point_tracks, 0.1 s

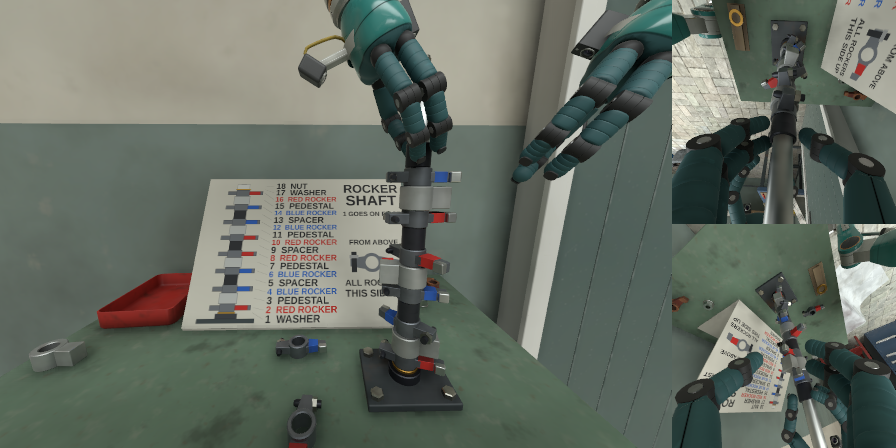R 205 -61 229, -56 78 27, -42 1 -91, 43, tips 0 -30 145, 12 29 146, -12 30 146. L 90 -86 247, 44 89 15, 1 -17 99, 28, tips 0 24 145, 12 -22 146, -12 -20 146. Base. Head 0 11. Camera 262, 0 -98 -19
0: (646.2, 45.7, 0.196)
1: (524.9, 169.1, 0.257)
2: (549.0, 154.5, 0.200)
3: (0.000, -0.030, 0.145)
4: (0.012, 0.029, 0.146)
5: (-0.012, 0.030, 0.146)
10: (371.6, 34.7, 0.228)
11: (409.7, 148.6, 0.270)
12: (425.3, 141.0, 0.223)
13: (0.000, 0.024, 0.145)
14: (0.012, -0.022, 0.146)
15: (-0.012, -0.020, 0.146)
base: (0.000, 0.000, 0.000)
head: (0.000, 0.190)

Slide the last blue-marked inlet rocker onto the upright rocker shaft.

0: (646.6, 45.3, 0.196)
1: (525.0, 168.9, 0.257)
2: (549.3, 154.2, 0.200)
3: (0.000, -0.031, 0.145)
4: (0.012, 0.029, 0.147)
10: (371.6, 34.7, 0.228)
11: (407.8, 149.5, 0.277)
12: (428.2, 139.5, 0.216)
13: (0.000, 0.030, 0.145)
14: (0.012, -0.029, 0.146)
15: (-0.012, -0.029, 0.146)
